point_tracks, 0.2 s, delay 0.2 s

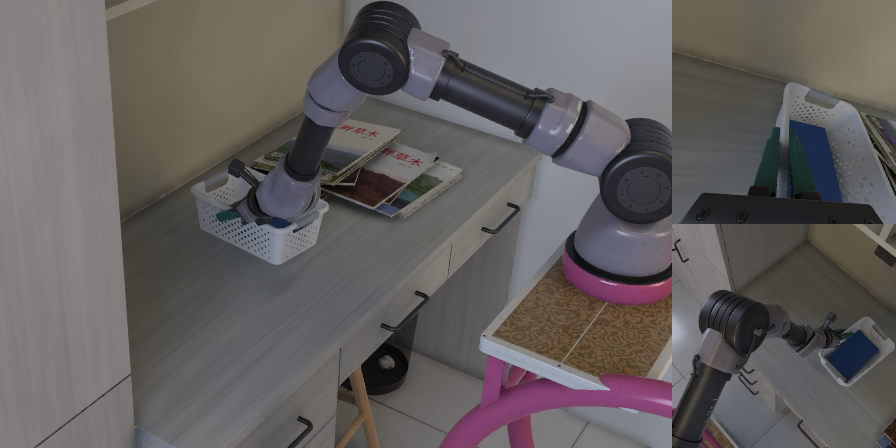R -216 -21 2096, -56 15 82, 60 -61 52, 10. Camera 1199, 5 -85 -52
0: (255.3, 201.9, 1.998)
1: (219.8, 217.0, 2.088)
2: (229.9, 207.7, 2.104)

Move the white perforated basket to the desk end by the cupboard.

0: (244.6, 212.0, 1.953)
1: (208.6, 226.0, 2.042)
2: (215.0, 219.4, 2.053)
